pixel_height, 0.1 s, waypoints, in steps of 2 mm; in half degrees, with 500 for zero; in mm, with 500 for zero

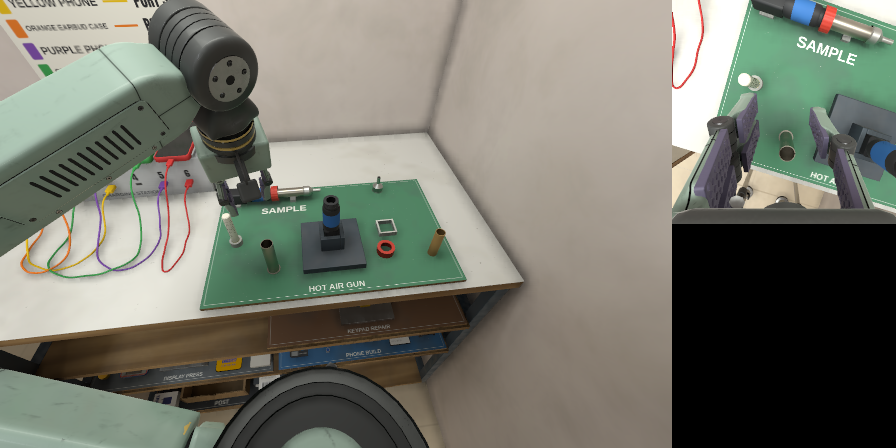R -150 318 355, -13 94 30, 91 -1 42, 47. Camera 1299, 0 74 67, 100 0 0

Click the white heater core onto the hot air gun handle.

R222209473500493501500
